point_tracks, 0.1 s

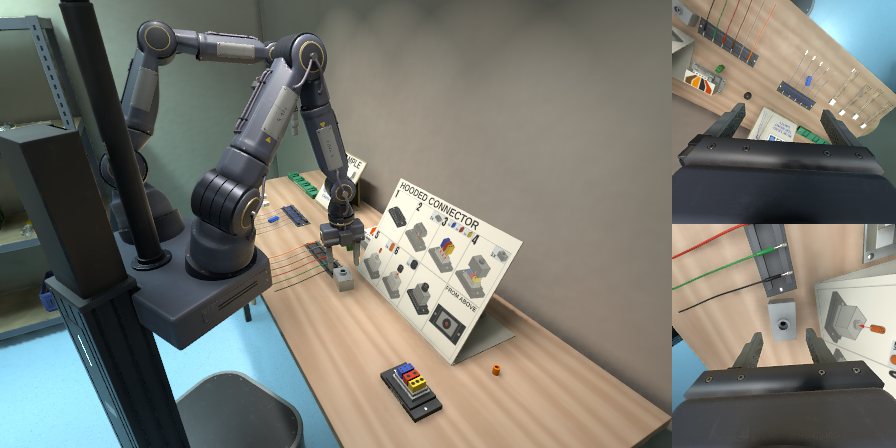R 21 108 1085, 5 89 45, 96 -16 22, 62. L -177 -304 1261, 4 89 46, -81 -24 54, 110. Base. Camera 669, -4 -89 -46
0: (340.7, 223.2, 1.031)
1: (328.2, 264.7, 1.076)
2: (356.6, 259.3, 1.094)
10: (275.7, 89.3, 1.206)
11: (265.2, 126.1, 1.296)
12: (295.0, 130.7, 1.226)
base: (0.000, 0.000, 0.000)

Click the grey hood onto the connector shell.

0: (340.0, 224.0, 1.041)
1: (327.6, 264.9, 1.087)
2: (355.7, 259.6, 1.104)
10: (275.6, 89.3, 1.207)
11: (265.2, 126.2, 1.296)
12: (294.9, 130.7, 1.227)
